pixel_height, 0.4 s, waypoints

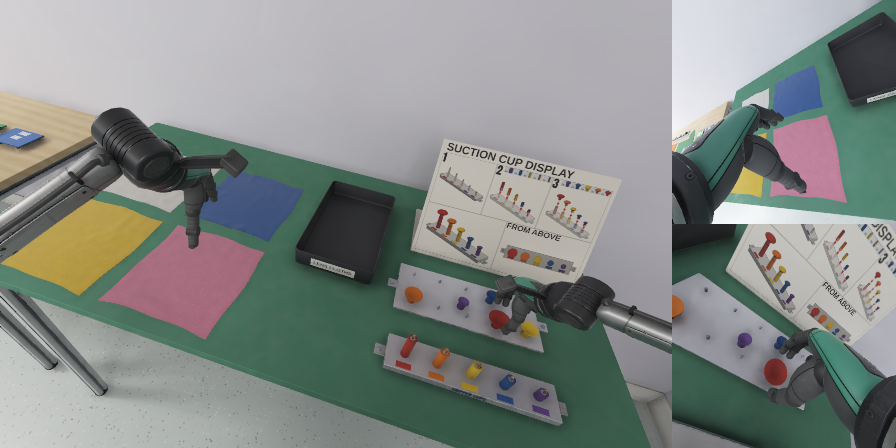R 428 562 384, -1 100 0, 28 1 96, 58, tips 15 10 125, 23 83 125, 6 83 125, -10 40 66, -22 40 59. L -188 391 424, 0 100 0, 5 0 -100, 96, tips 15 12 123, 21 -106 124, 4 -106 125, -13 -107 122, -28 -104 102. Base. Camera 619, 8 67 74, 99 -11 0

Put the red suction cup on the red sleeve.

R500317037500499499501t500500500i500500500m500500500r500500499l500500500
